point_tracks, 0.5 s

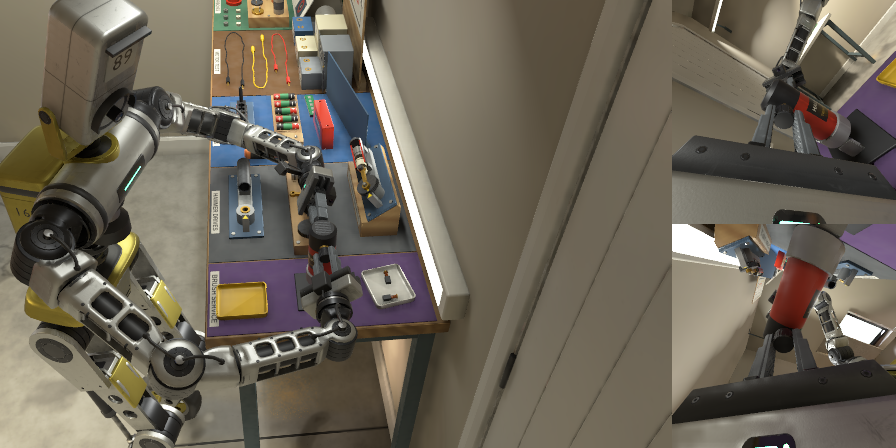R -21 67 1364, -12 -68 72, -85 45 28, 25. L -35 -6 1441, 12 68 -72, -36 71 60, 25. Base. Camera 1144, 4 -73 -68
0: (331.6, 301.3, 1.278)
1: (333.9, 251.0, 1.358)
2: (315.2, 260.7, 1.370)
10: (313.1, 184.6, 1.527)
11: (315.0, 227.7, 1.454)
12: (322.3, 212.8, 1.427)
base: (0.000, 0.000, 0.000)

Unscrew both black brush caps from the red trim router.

0: (331.6, 301.4, 1.278)
1: (324.0, 252.6, 1.357)
2: (324.9, 259.3, 1.371)
10: (313.0, 184.8, 1.528)
11: (314.0, 221.3, 1.441)
12: (323.3, 219.8, 1.441)
